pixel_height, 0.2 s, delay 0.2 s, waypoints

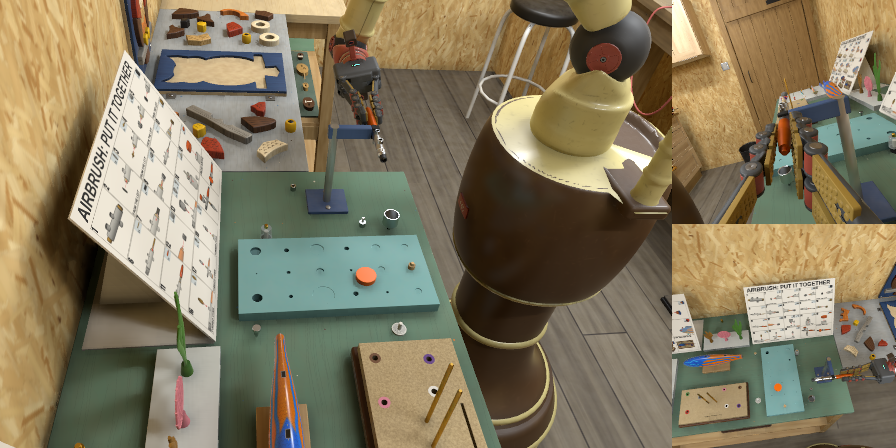R 118 542 883, 14 1 -99, -96 23 -13, 14. Base. Camera 713, 7 68 73, 100 -10 0

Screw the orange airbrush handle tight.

R369115171514500394496 B500499500
